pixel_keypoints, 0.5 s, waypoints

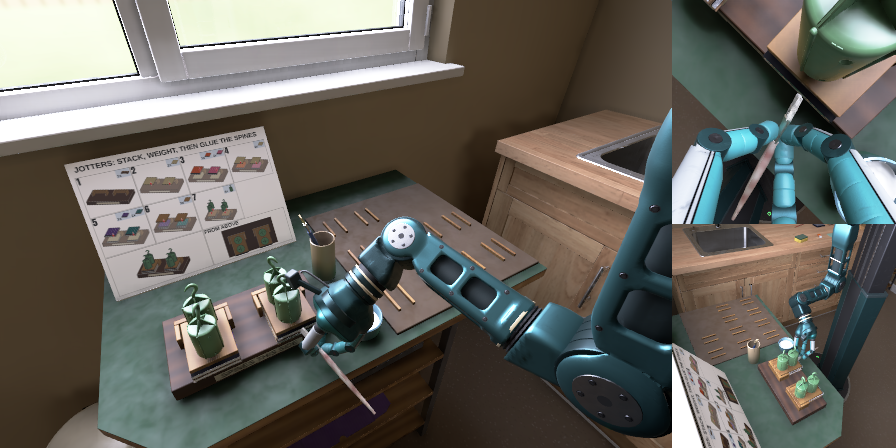R -26 211 582, -34 72 61, 70 -23 67, 1, tips 0 -14 152, 4 2 152, -6 4 152. Base. Camera 551, -2 -81 -59

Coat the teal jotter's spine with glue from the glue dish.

R520620500488683496500672506t500517491i478488483m522487483 B500500500
